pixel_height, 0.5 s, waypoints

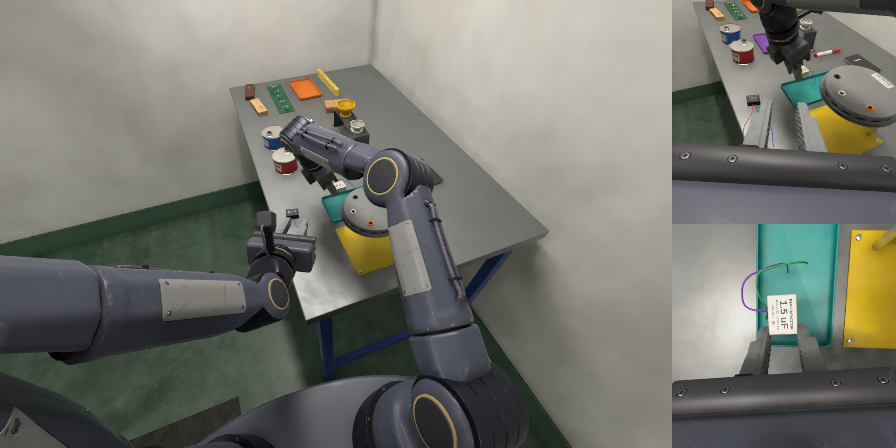R -14 617 646, 33 93 17, 46 0 -89, 27. L -82 470 385, 12 38 92, 99 0 -13, 25. Camera 701, 0 77 64, 100 0 0

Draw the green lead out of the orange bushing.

R331199035500500500473 L295224231500500500500
